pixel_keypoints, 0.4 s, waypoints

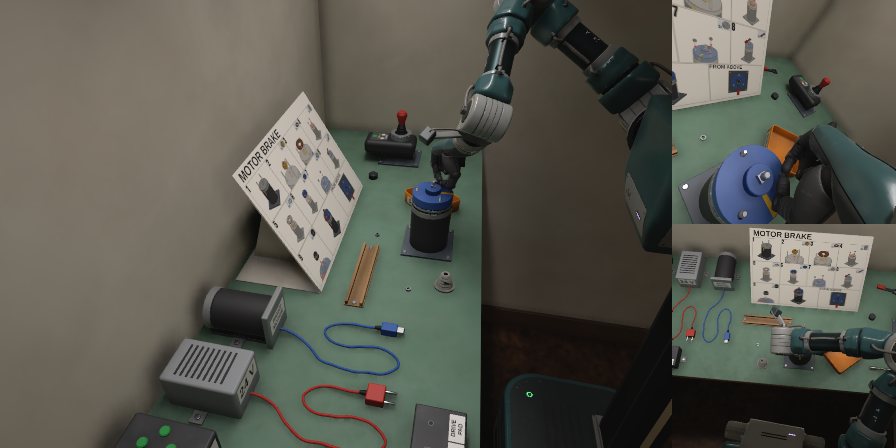R 232 -84 1009, 4 81 59, -24 -56 79, 0, tips 17 36 106, 19 56 108, 7 44 67, -10 41 60, -22 40 54. Base. Camera 682, -4 -80 -59

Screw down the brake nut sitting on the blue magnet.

R610366499605446497604437503t500498500i501502500m500500502r501500500l500500501 B500500500
